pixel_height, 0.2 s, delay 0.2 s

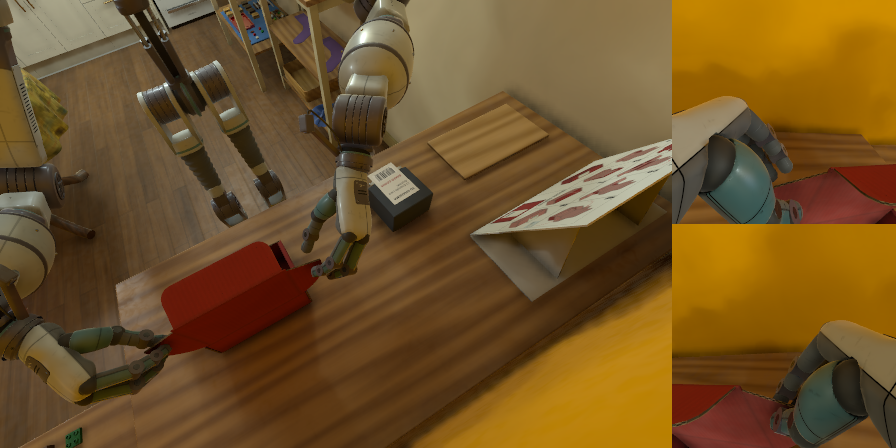R -363 511 83, 64 70 33, 45 1 -89, 0, tips 22 47 153, 30 65 154, 6 65 155. L -94 494 234, -63 69 -35, -49 0 87, 33, tips 21 -31 153, 29 -85 155, 6 -85 154. Base. Camera 688, -10 85 52, 99 11 0

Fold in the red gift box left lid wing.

R156348178500500500500t501515495i500495498m501493496 L311260186500499500499t500500500i500500500m500500500
